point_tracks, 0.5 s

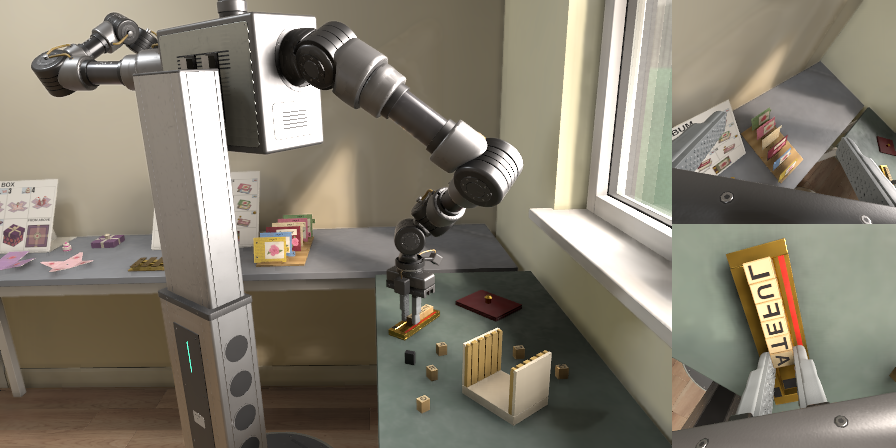R 183 229 1230, 5 96 28, 73 16 -66, 20. L -450 -473 1663, 74 44 50, 54 5 -84, 110. Base. Camera 1370, -5 -96 -28
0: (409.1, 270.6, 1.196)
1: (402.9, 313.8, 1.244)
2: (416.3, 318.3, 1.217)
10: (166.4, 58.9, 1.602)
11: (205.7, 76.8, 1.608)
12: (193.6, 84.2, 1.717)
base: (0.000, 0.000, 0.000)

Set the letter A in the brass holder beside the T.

0: (409.0, 270.6, 1.196)
1: (400.3, 312.9, 1.249)
2: (419.1, 319.2, 1.212)
10: (166.5, 58.9, 1.602)
11: (205.7, 76.9, 1.608)
12: (193.6, 84.2, 1.717)
